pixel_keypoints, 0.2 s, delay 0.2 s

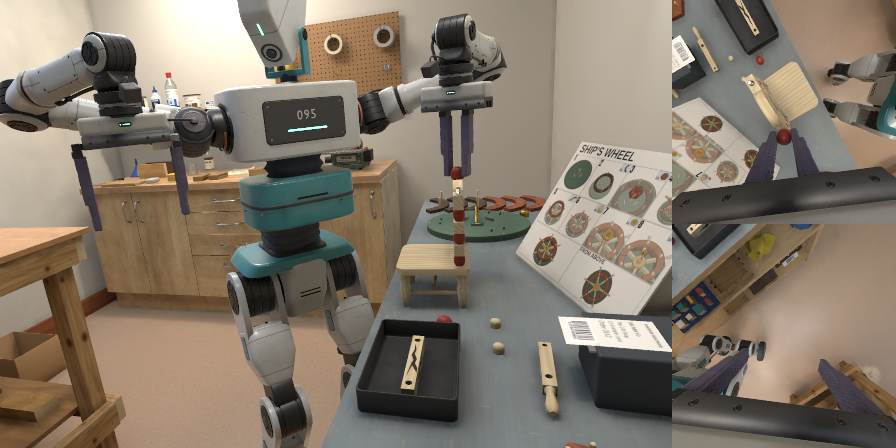R -330 -15 750, 9 96 25, -87 20 -44, 128. L 246 -110 891, 9 96 25, -79 -9 61, 26. Base. Camera 392, -9 -96 -25

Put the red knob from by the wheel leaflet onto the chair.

R293380500 L619328500619418496621420506 B500500500
